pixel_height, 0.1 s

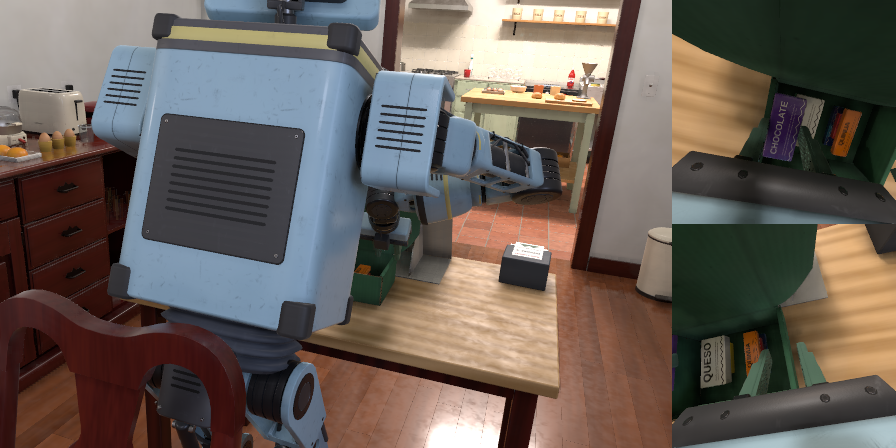R 153 505 1318, 17 81 56, 95 1 -31, 36. L -26 507 1405, 4 99 16, 95 1 -32, 41. Base. Camera 619, 2 32 95, 100 -5 0

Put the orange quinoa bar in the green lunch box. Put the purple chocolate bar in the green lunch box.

R387252114 L328239113500499499491
